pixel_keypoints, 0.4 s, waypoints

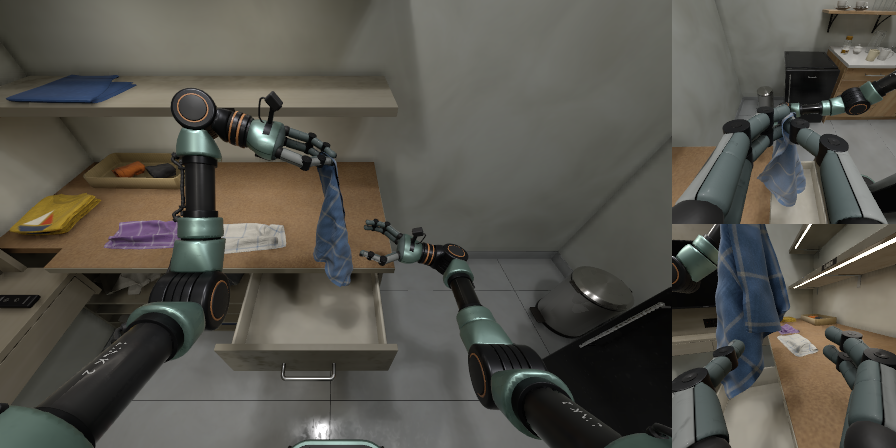R 89 42 709, -97 -25 5, 21 -70 69, 89, tips 0 -54 146, 12 53 147, -12 53 147. L -19 -128 496, 94 26 22, -4 73 -68, 0, tips 0 4 146, 12 -2 147, -12 -2 147. Base. Head 0 45. Camera 1490, 0 -70 -71

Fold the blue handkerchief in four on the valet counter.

R572537499528546494533499503t500500500i500500500m500500500 L428371500489406500490397500t500472483i500519489m500521488 B500500500 E500500
